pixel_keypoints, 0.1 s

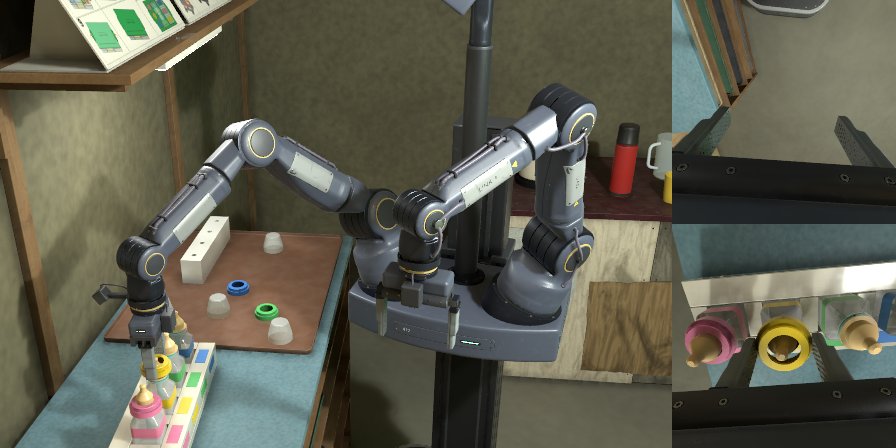R -343 265 1443, 1 91 41, 4 -41 91, 57. L 137 187 1296, 2 91 41, 93 14 -34, 110. Base. Camera 988, -1 -91 -41

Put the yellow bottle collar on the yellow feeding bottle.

R313625501316722504324692497 L581569500 B500500500
